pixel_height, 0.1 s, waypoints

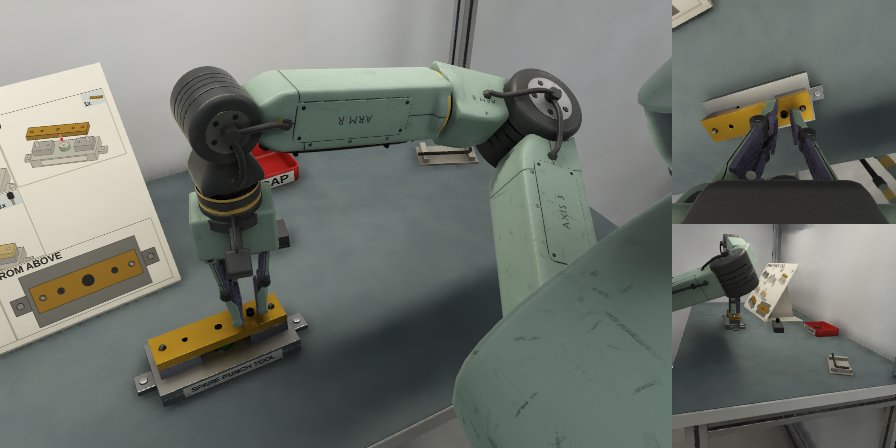R -114 513 482, 0 100 1, 98 0 19, 16. Base. Camera 587, -2 64 77, 100 2 0

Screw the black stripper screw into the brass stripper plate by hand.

R247300073499446499500 B500500500
